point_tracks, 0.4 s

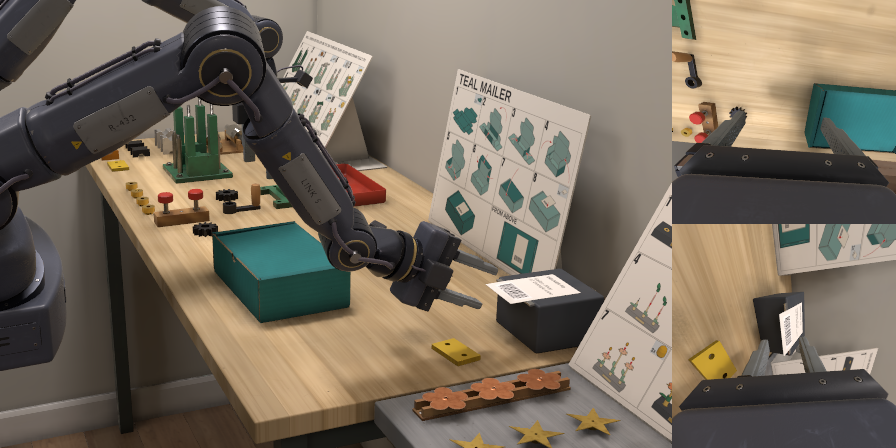R 205 87 1425, 85 30 42, 40 -90 -16, 43. L -134 -108 1777, 0 95 33, 40 30 -86, 110. Base. Camera 640, 0 -95 -33
0: (409.7, 260.0, 1.374)
1: (469.5, 303.8, 1.430)
2: (488.3, 264.3, 1.420)
10: (258.1, 95.6, 1.738)
11: (272.3, 171.5, 1.721)
12: (247.5, 153.5, 1.833)
base: (0.000, 0.000, 0.000)

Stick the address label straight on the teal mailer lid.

0: (431.2, 260.6, 1.384)
1: (489.4, 304.0, 1.441)
2: (508.1, 264.7, 1.431)
10: (257.9, 95.6, 1.738)
11: (272.1, 171.5, 1.721)
12: (247.3, 153.5, 1.833)
